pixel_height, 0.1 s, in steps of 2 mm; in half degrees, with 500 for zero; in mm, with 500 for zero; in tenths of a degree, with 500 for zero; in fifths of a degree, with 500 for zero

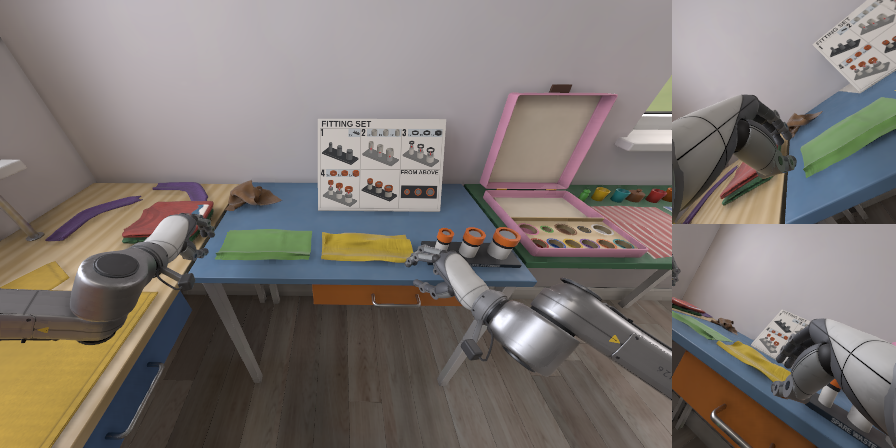R 182 437 375, -41 69 60, -21 -71 67, 30, tips 15 27 134, 25 73 136, 7 74 135, -11 43 71. L -312 399 437, 1 82 57, 0 57 -82, 26, tips 15 -30 134, 25 -71 135, 7 -72 135, -11 -44 72. Base. Head 0 38. Camera 1256, 0 62 79, 100 0 0

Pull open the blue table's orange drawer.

R417286396506511513499t500500500m500500500r500500500 L204241428500500500499t500500500i500500500m500500500r500500500 B500500500
